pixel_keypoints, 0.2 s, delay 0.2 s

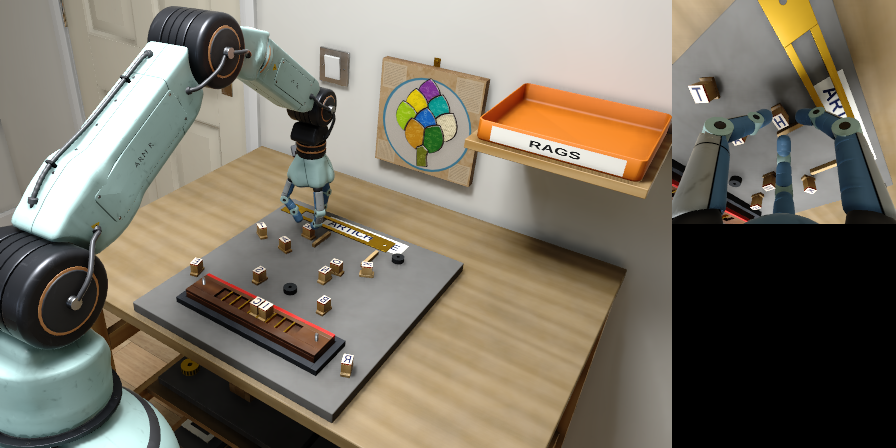R -54 -14 1286, -3 85 53, 99 9 -9, 31, tips 0 -24 146, 21 12 147, -20 12 146. Base. Camera 739, 4 -85 -53

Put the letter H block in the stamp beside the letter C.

R474424506461497506488501506t500500500i500500500m500500500 B500500500
